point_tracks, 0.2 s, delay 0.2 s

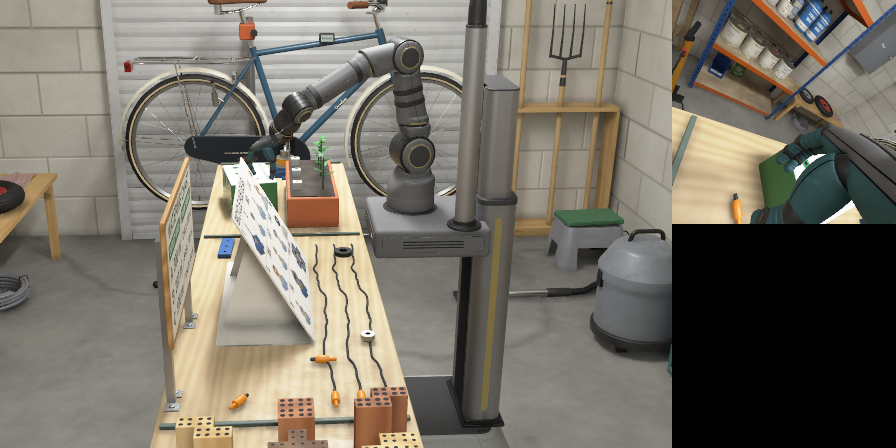R -196 -133 2144, -2 94 35, -85 -20 49, 49, tips 13 8 105, 20 70 106, 6 70 105. Base. Camera 766, 0 -94 -34
0: (260.1, 128.1, 2.102)
1: (271.5, 174.7, 2.127)
2: (250.3, 170.4, 2.161)
3: (0.013, 0.008, 0.105)
4: (0.020, 0.070, 0.106)
5: (0.006, 0.070, 0.105)
base: (0.000, 0.000, 0.000)

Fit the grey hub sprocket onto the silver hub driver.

0: (273.8, 147.7, 2.001)
1: (286.1, 196.3, 2.025)
2: (263.5, 191.7, 2.059)
3: (0.013, 0.007, 0.105)
4: (0.020, 0.069, 0.106)
5: (0.006, 0.071, 0.105)
